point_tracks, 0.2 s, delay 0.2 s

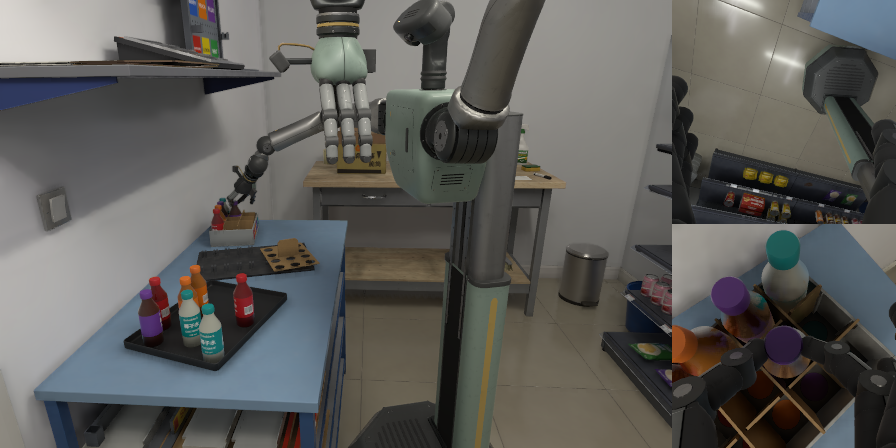R -423 -92 1811, -52 60 61, 58 -28 77, 20, tips 0 -20 144, 23 79 145, 0 18 146, -23 79 145. L 4 -120 645, 1 95 32, -18 -31 93, 126, tips 0 76 145, 23 -74 147, 0 -74 147, -23 -74 147. Base. Camera 636, -1 -95 -32
0: (245.5, 182.2, 1.738)
1: (230.8, 202.2, 1.796)
2: (237.9, 200.0, 1.826)
3: (0.000, -0.020, 0.144)
4: (0.023, 0.079, 0.145)
5: (0.000, 0.018, 0.146)
6: (-0.023, 0.079, 0.145)
10: (337.2, 57.0, 0.606)
11: (329.7, 136.6, 0.713)
12: (348.0, 150.4, 0.577)
13: (0.000, 0.076, 0.145)
14: (0.023, -0.074, 0.147)
15: (0.000, -0.074, 0.147)
16: (-0.023, -0.074, 0.147)
base: (0.000, 0.000, 0.000)

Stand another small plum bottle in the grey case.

0: (245.4, 182.2, 1.739)
1: (230.5, 202.4, 1.795)
2: (238.1, 200.0, 1.828)
3: (0.000, -0.021, 0.144)
5: (0.000, 0.019, 0.146)
10: (336.7, 57.0, 0.606)
11: (329.3, 136.6, 0.713)
12: (347.5, 150.4, 0.577)
